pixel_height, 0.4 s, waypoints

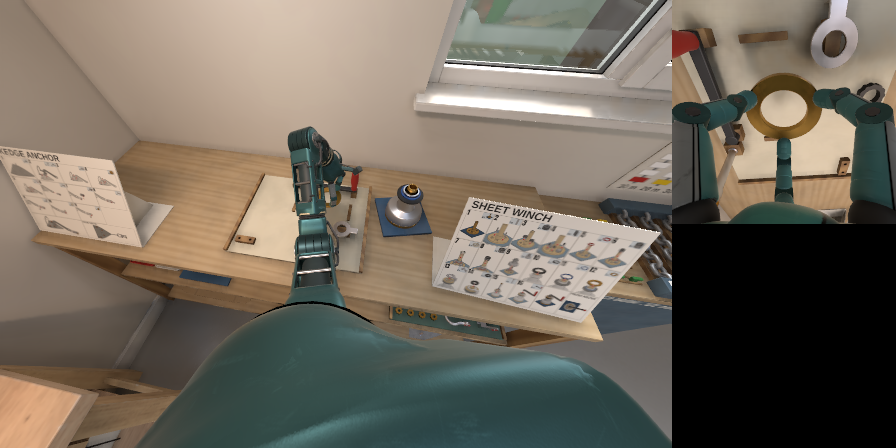R -25 569 511, 1 100 -2, -69 -1 -72, 68, tips 0 -41 152, 37 22 152, -38 22 152. Base. Camera 704, 0 83 56, 100 0 0

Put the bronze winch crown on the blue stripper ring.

R327179199500500500485t500513497i480488494m520488494 B500500500
